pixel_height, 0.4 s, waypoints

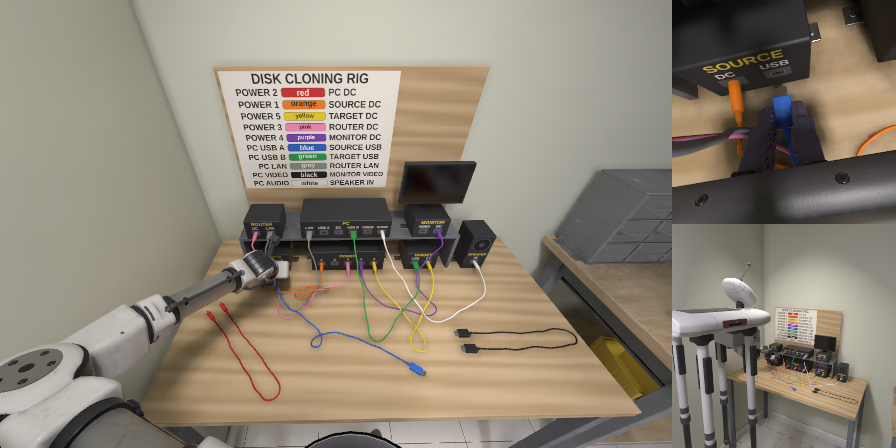R -192 624 548, -1 79 62, 100 -1 3, 16. Base. Camera 675, 0 61 79, 100 0 0

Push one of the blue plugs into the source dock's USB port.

R277270048498500500484 B500501500
